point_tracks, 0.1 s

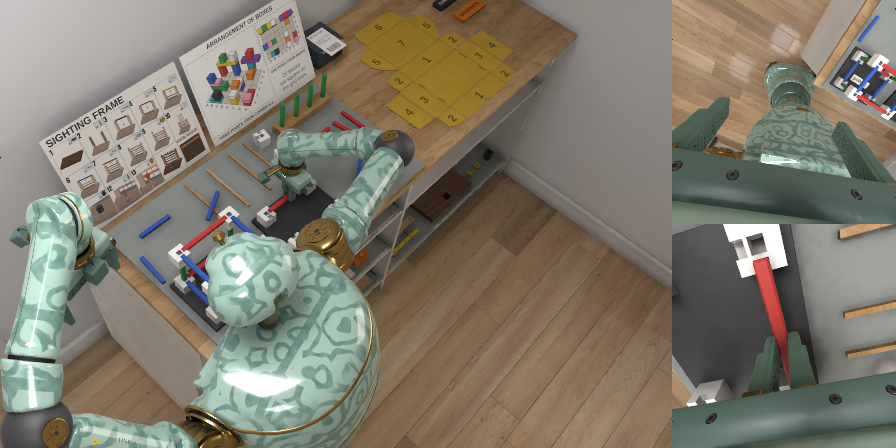R -130 -83 1902, -9 55 83, -73 -61 32, 11. L -416 112 1155, -8 55 83, 45 -72 52, 110. Base. Camera 1612, 9 -55 -83
0: (290.0, 166.8, 1.802)
1: (292.3, 196.7, 1.897)
2: (284.5, 190.2, 1.907)
10: (73.2, 252.4, 1.056)
11: (113.9, 260.2, 1.190)
12: (64.8, 319.4, 1.121)
base: (0.000, 0.000, 0.000)

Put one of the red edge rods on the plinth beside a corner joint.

0: (289.6, 167.4, 1.805)
1: (290.6, 196.1, 1.901)
2: (285.5, 191.8, 1.908)
10: (73.1, 252.3, 1.056)
11: (113.8, 260.1, 1.190)
12: (64.7, 319.3, 1.122)
